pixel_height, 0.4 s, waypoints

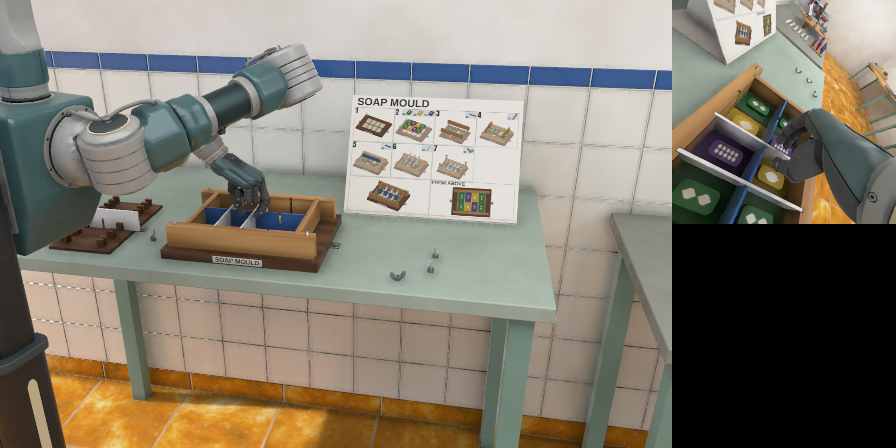R -197 585 1357, 2 100 3, 98 -2 -20, 19, tips 15 30 124, 23 64 125, 7 64 125, -10 40 63, -22 40 57. Base. Camera 669, 0 42 91, 100 1 0

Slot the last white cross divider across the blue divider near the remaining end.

R214193116499460500501t500500500i500500500m500500500r500500503l500500501 B500500500
